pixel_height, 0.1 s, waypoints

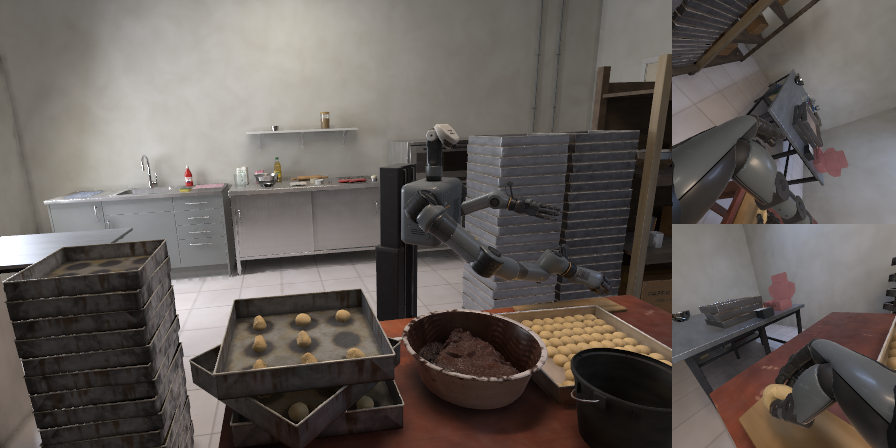R 992 636 1460, 64 68 36, 55 -8 -83, 20, tips 16 26 124, 25 61 125, 6 62 125, -13 41 65. L 909 377 1728, 43 -2 -90, -84 -37 -40, 96, tips 17 13 122, 29 -106 123, 6 -107 125, -18 -107 121. Base. Camera 722, -1 23 97, 100 4 0

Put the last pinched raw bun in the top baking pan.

R595288096500505499485t501504499i500498500m500498499r500500498 L547207346500500500500 B500500500
